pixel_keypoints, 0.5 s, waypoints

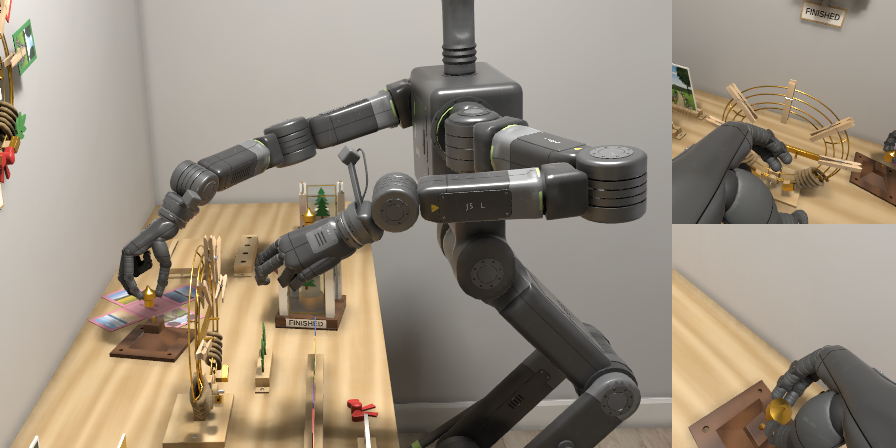R -351 126 1671, 7 99 8, -96 9 -26, 20, tips 15 28 124, 23 62 125, 6 63 125, -10 43 56, -22 42 51. L -82 70 1382, -38 48 79, 84 -19 52, 49, tips 15 -15 124, 24 -79 125, 6 -79 125, -10 -40 66, -22 -39 59. Base. Camera 752, -2 -95 -32

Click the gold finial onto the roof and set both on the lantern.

R310518501322611500309614502t501516496i499492497m500492498r500500500l500500500 L474511500467559501426573499t500500500i500501500m500500500r500500500l500500500 B500500500
